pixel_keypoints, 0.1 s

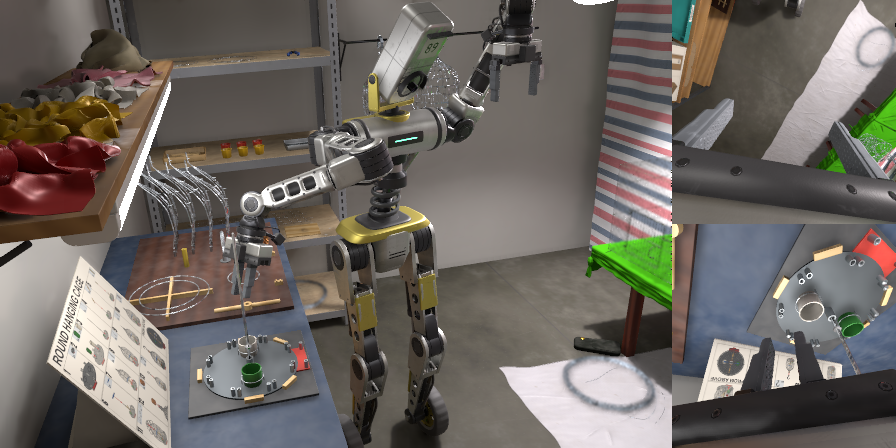R -224 159 1343, -17 98 5, 82 17 -55, 24. L 432 -317 1379, 6 92 38, 89 -22 40, 110. Base. Camera 791, -6 -92 -38

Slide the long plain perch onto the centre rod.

R398531511392597533403606529 L679227500
